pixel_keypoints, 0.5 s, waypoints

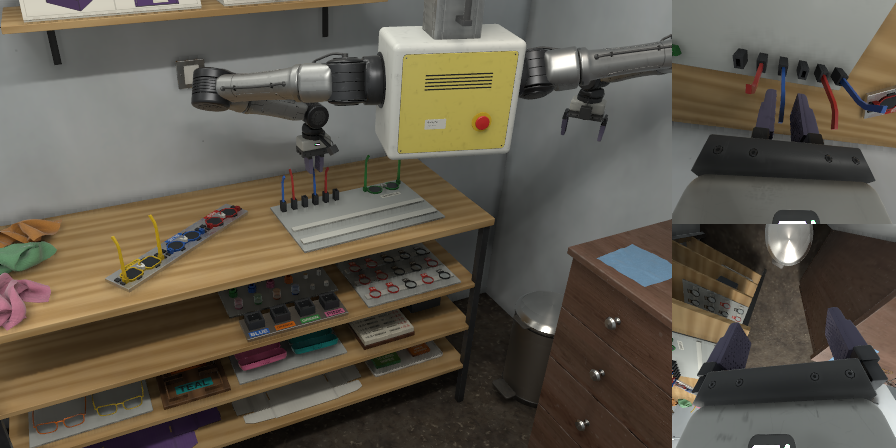R 742 -276 1870, -1 86 51, 89 24 -39, 94. L -67 -174 1907, -1 86 51, -90 21 -37, 21. Base. Camera 959, 0 -86 -51

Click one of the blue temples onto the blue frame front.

L477380512 B500500500
